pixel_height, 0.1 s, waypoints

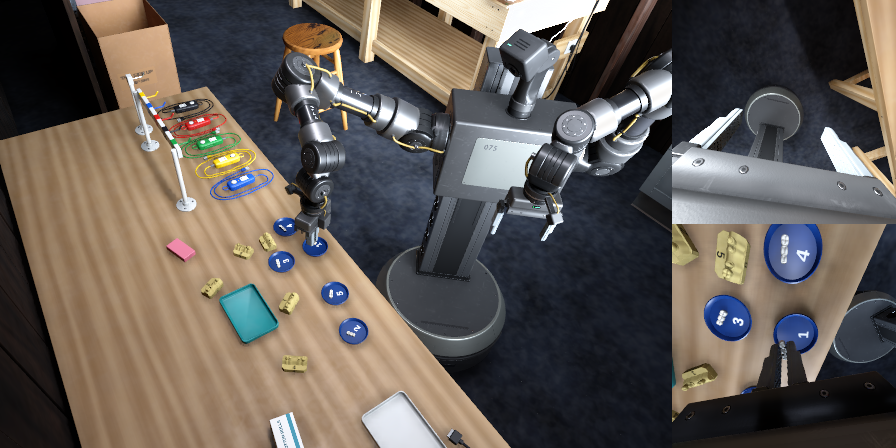R -6 987 859, -1 100 0, 49 0 87, 9. L 492 817 763, 0 100 0, -99 0 13, 110. Camera 1046, 4 73 68, 100 -6 0

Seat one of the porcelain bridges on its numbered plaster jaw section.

R309241067500513500498 L518230228
